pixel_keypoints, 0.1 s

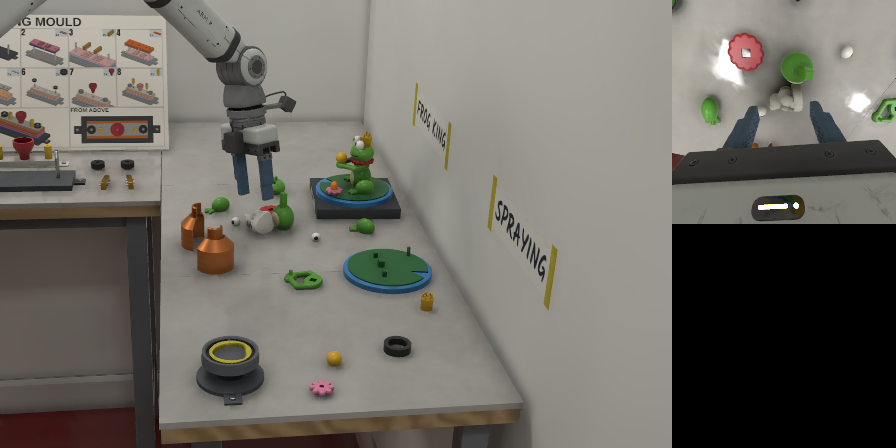R -146 -60 1741, 8 96 28, 67 16 -73, 61. Camera 732, 4 -91 -41

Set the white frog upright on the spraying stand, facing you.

R415367500408458502435469503
